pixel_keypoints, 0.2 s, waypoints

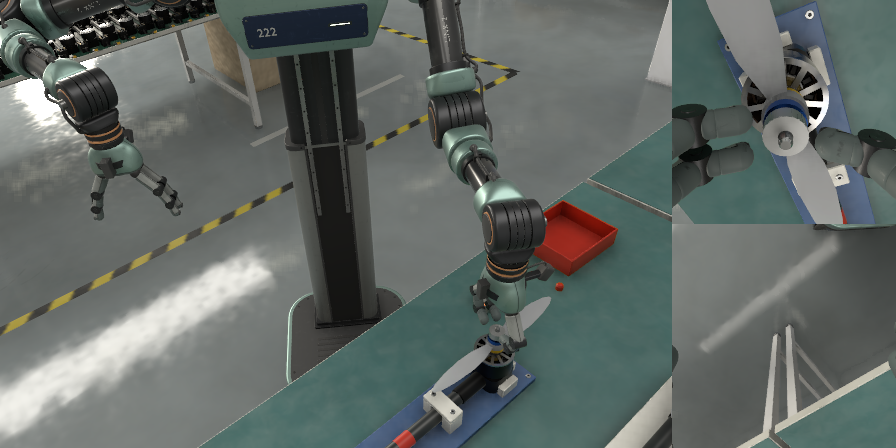R -374 -28 993, 10 76 64, 99 -10 -3, 126, tips 0 -75 146, 12 74 147, -12 74 147. L 270 181 889, 10 77 64, 24 60 -76, 33, tips 0 26 130, 12 -25 131, -12 -24 130. Base. Camera 868, -10 -77 -64

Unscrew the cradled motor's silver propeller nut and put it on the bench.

R278396500264482500340471500 L666589504664676509652649499t500494499i500505499m500504500 B500500500
